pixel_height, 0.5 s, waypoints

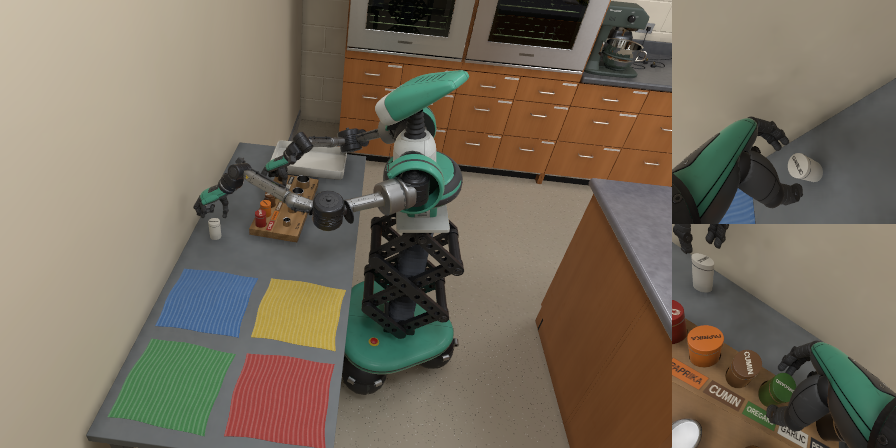R -167 1116 1615, -1 100 -9, -99 1 15, 50, tips 15 14 124, 24 79 126, 7 79 125, -10 40 63, -22 40 56. L -354 1084 1382, 0 100 0, 100 0 -4, 58, tips 15 -10 125, 24 -84 125, 6 -83 125, -10 -40 66, -22 -39 59. Base. Camera 1190, 4 62 78, 100 -7 0

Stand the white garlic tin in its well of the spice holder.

R273183089500500500501t500500500i500500500m500500500r500500504l500500502 L213213107500500500501t500500500i500500500m500500500r500500500l501500499 B500500500
